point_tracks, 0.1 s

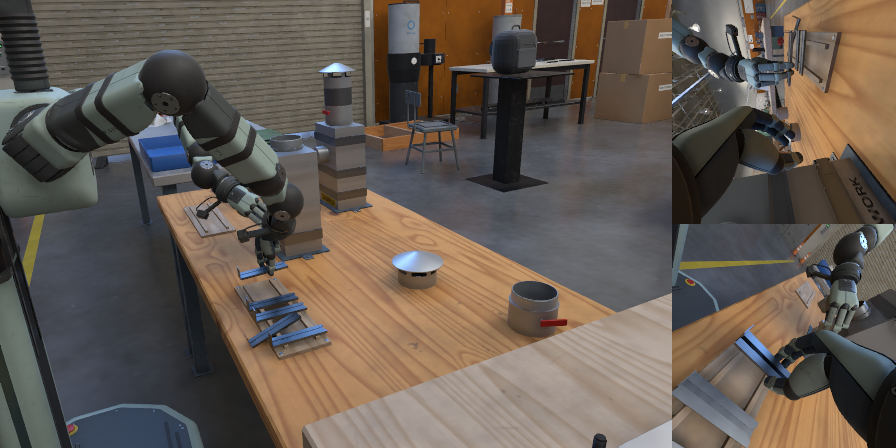R -143 91 1084, 2 92 38, -43 -34 84, 20, tips 13 22 104, 20 55 106, 5 56 105, -9 36 46. L -163 4 1236, 71 60 37, -40 -10 91, 19, tips 12 -23 105, 20 -54 106, 6 -55 106, -8 -33 55. Base. Camera 521, -4 -94 -34
0: (263.1, 213.0, 1.038)
1: (270.3, 270.0, 1.067)
2: (264.3, 262.2, 1.101)
3: (0.013, 0.022, 0.104)
4: (0.020, 0.055, 0.106)
5: (0.005, 0.056, 0.105)
6: (-0.009, 0.036, 0.046)
10: (227.9, 193.7, 1.191)
11: (265.0, 223.8, 1.253)
12: (269.5, 225.4, 1.218)
13: (0.012, -0.023, 0.105)
14: (0.020, -0.054, 0.106)
15: (0.006, -0.055, 0.106)
16: (-0.008, -0.033, 0.055)
base: (0.000, 0.000, 0.000)

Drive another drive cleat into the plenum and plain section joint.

0: (264.9, 197.7, 1.039)
1: (267.7, 251.1, 1.087)
2: (264.1, 245.0, 1.107)
3: (0.015, 0.041, 0.098)
4: (0.019, 0.045, 0.102)
5: (0.005, 0.048, 0.102)
10: (219.7, 172.5, 1.178)
11: (257.8, 206.1, 1.231)
12: (261.8, 205.6, 1.196)
13: (0.013, -0.024, 0.105)
14: (0.020, -0.055, 0.106)
15: (0.006, -0.054, 0.106)
16: (-0.008, -0.033, 0.056)
